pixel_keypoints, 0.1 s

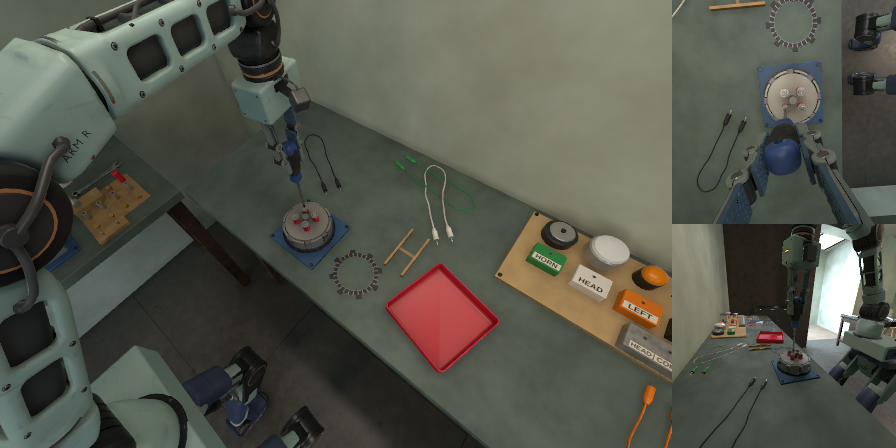R -92 -135 609, 10 54 84, -50 75 -43, 31. Base. Camera 689, -9 -53 -84

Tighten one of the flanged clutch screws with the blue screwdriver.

R439324503464394492446408512 B500500500
